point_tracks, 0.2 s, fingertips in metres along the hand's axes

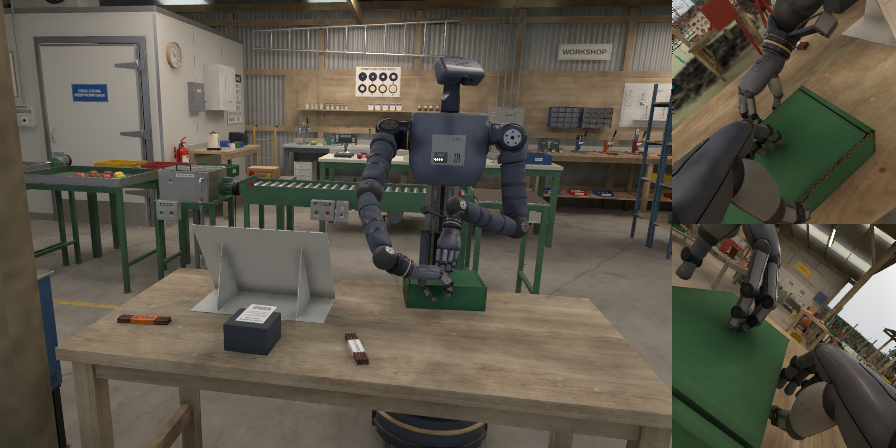R 323 222 1522, 43 87 23, 90 -43 -5, 21, tips 15 29 124, 22 65 125, 4 64 125, -13 65 121, -27 67 109. L 352 147 1659, -10 96 26, 29 -22 93, 82, tips 17 -4 125, 21 -99 125, 3 -102 125, -13 -97 122, -27 -95 107. Base. Camera 611, 2 -97 -23
0: (423.7, 261.6, 1.494)
1: (432.9, 297.4, 1.523)
2: (444.8, 291.8, 1.521)
3 thumb: (0.015, 0.029, 0.124)
4 index: (0.022, 0.065, 0.125)
5 middle: (0.004, 0.064, 0.125)
6 ring: (-0.013, 0.065, 0.121)
7 little: (-0.027, 0.067, 0.109)
10: (444.6, 232.7, 1.627)
11: (440.2, 262.0, 1.706)
12: (437.3, 271.2, 1.611)
13 thumb: (0.017, -0.004, 0.125)
14 index: (0.021, -0.099, 0.125)
15 middle: (0.003, -0.102, 0.125)
16 ring: (-0.013, -0.097, 0.122)
17 little: (-0.027, -0.095, 0.107)
base: (0.000, 0.000, 0.000)

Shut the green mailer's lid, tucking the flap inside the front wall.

0: (423.5, 261.7, 1.494)
1: (432.6, 297.5, 1.522)
2: (444.7, 291.8, 1.520)
4 index: (0.021, 0.065, 0.125)
5 middle: (0.004, 0.065, 0.125)
10: (444.4, 234.6, 1.626)
11: (439.8, 263.0, 1.709)
12: (436.9, 273.4, 1.613)
13 thumb: (0.017, -0.001, 0.125)
14 index: (0.021, -0.100, 0.125)
15 middle: (0.004, -0.102, 0.126)
16 ring: (-0.013, -0.099, 0.122)
17 little: (-0.027, -0.098, 0.105)
